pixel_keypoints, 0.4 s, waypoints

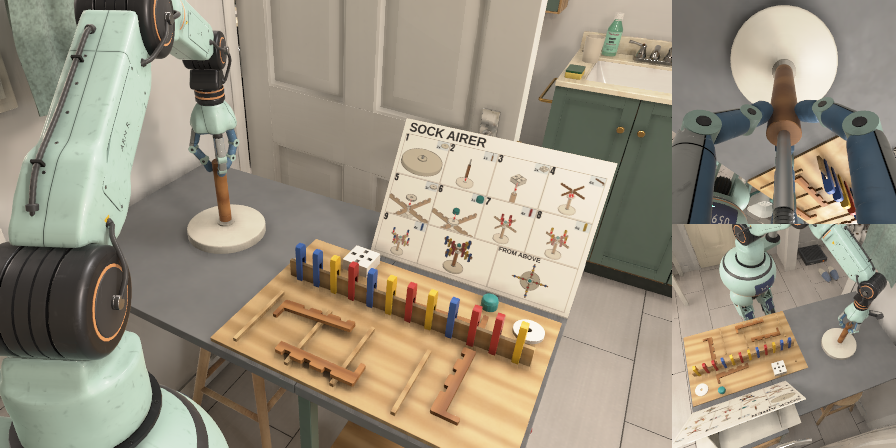R -255 -125 1188, 0 84 55, 99 7 -11, 22, tips 0 -19 146, 17 9 146, -16 10 146. Base. Camera 1540, 0 -83 -55

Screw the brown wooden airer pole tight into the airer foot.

R376336499377407511389419489t500498500i502502500m498501500 B500500500
